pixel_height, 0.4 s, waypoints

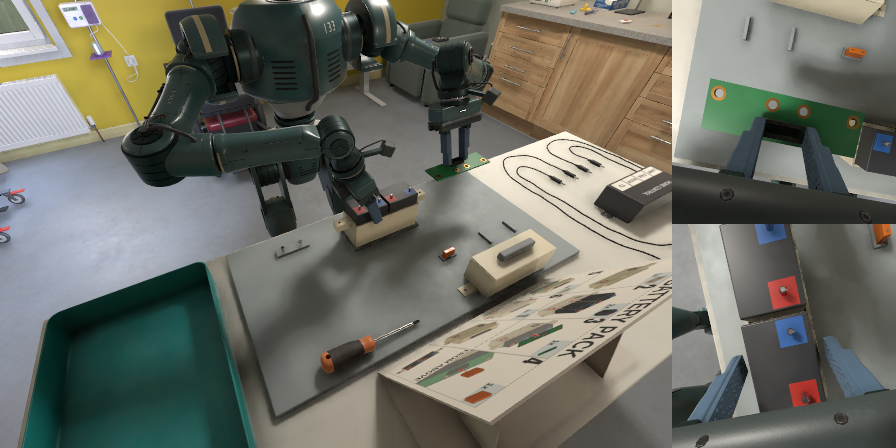R 55 469 531, 32 94 15, 45 -1 -89, 76. L 270 407 632, 16 94 -30, -90 1 -44, 37. Base. Camera 571, -2 70 71, 100 3 0

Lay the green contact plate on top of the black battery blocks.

R349193153494488503500 L420162163500500500463 B500500500
